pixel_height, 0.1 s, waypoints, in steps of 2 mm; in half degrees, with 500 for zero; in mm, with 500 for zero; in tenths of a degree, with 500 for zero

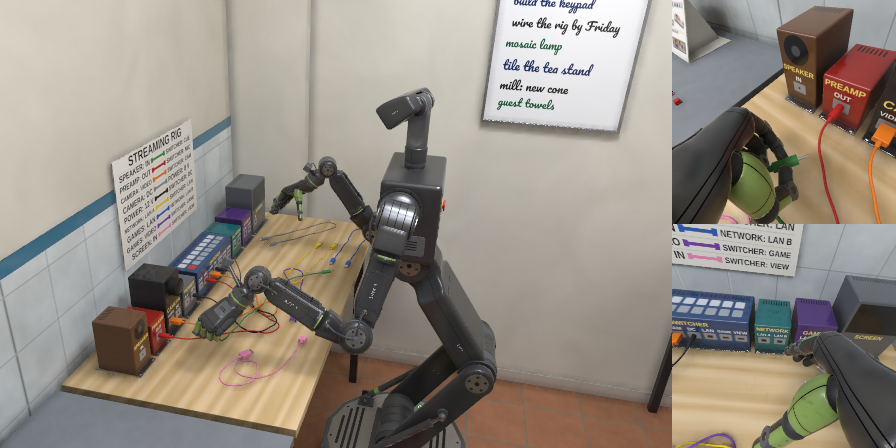R -145 846 1910, -22 88 -42, -87 2 50, 96, tips 15 -12 123, 21 106 124, 4 106 125, -13 107 122, -28 104 102. L -318 955 1332, -31 90 30, 67 -1 74, 0, tips 18 -34 106, 19 -54 108, 7 -45 63, -10 -42 56, -22 -41 51. Base. Camera 1826, 2 42 91, 100 -4 0

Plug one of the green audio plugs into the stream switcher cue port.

R286213490500501500500t500500500r500500500l500500500 L196339435499481500499t502483490i503517489m500501501r500500500l500500500 B499500500
